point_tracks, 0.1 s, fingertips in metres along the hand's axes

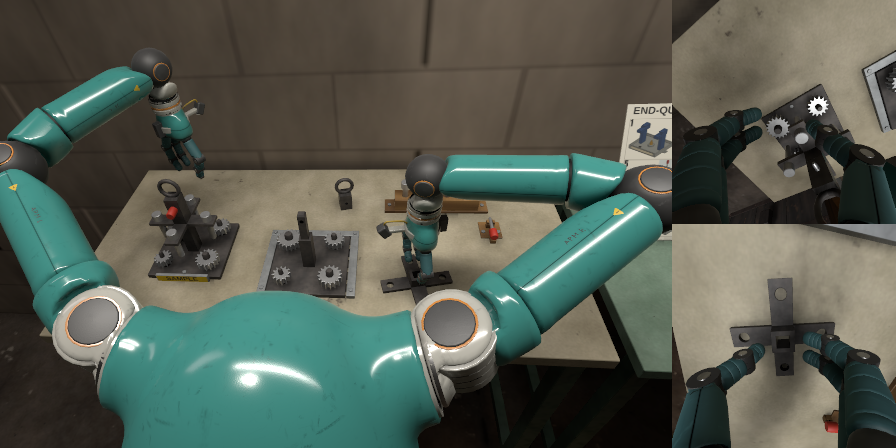R 166 86 853, 7 70 71, -13 -70 70, 41, tips 0 -30 145, 12 29 147, -12 29 147. L -335 -131 967, 7 72 70, 77 40 -49, 48, tips 0 33 145, 12 -32 147, -12 -32 147. Base. Camera 1571, -7 -72 -70
0: (421.3, 224.1, 0.768)
1: (421.0, 277.3, 0.832)
2: (412.9, 254.0, 0.875)
3 thumb: (0.000, -0.030, 0.145)
4 index: (0.012, 0.029, 0.147)
5 middle: (-0.012, 0.029, 0.147)
10: (171.6, 120.0, 0.883)
11: (198.4, 171.2, 0.950)
12: (180.6, 161.3, 0.984)
13 thumb: (0.000, 0.033, 0.145)
14 index: (0.012, -0.032, 0.147)
15 middle: (-0.012, -0.032, 0.147)
base: (0.000, 0.000, 0.000)

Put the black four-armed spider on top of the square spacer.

0: (420.6, 231.4, 0.781)
1: (420.3, 283.3, 0.845)
2: (412.4, 259.9, 0.888)
3 thumb: (0.000, -0.029, 0.145)
10: (171.5, 120.0, 0.883)
11: (198.5, 171.3, 0.950)
12: (180.5, 161.2, 0.984)
14 index: (0.012, -0.033, 0.147)
15 middle: (-0.012, -0.033, 0.147)
